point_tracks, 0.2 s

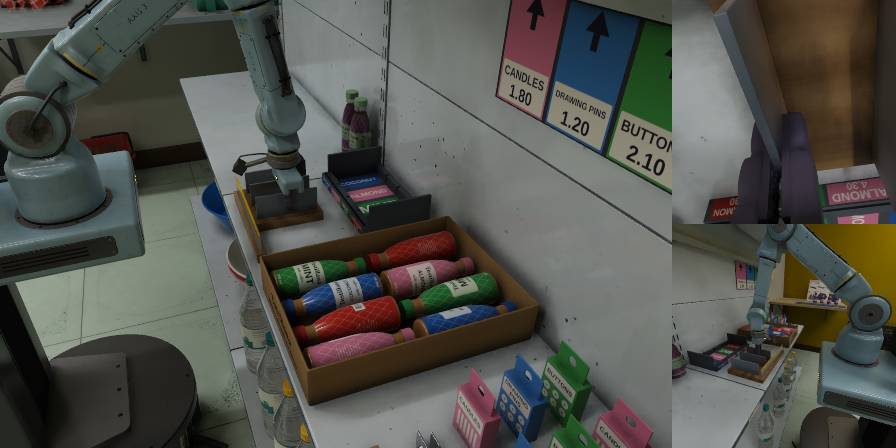R -107 -52 1158, 1 84 54, -32 -51 80, 3. Camera 641, -1 -84 -54
0: (281.9, 147.9, 1.093)
1: (286.8, 201.3, 1.149)
2: (284.2, 196.3, 1.167)

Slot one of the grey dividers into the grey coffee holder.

0: (282.7, 139.2, 1.083)
1: (287.5, 193.1, 1.141)
2: (285.2, 188.7, 1.157)
